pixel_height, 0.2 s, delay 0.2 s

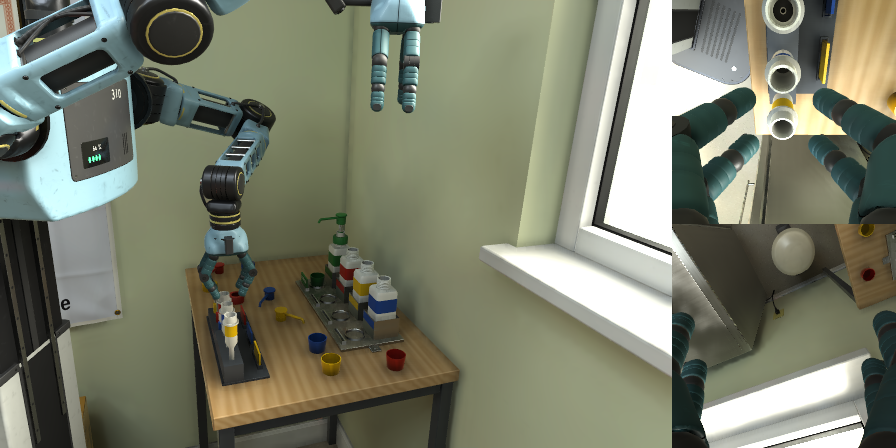R 74 41 669, 0 100 0, 7 0 100, 112, tips 19 -66 131, 19 66 131, -19 66 131, -19 -66 131. L -206 448 936, 0 100 0, 94 0 34, 36, tips 19 26 131, 19 -26 131, -19 -26 131, -19 26 131. Base. Camera 642, 1 31 95, 100 -4 0

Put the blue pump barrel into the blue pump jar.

R390096601500500500500 L227305153500500500494t500495500i500505500m500505500r500495500 B500500500
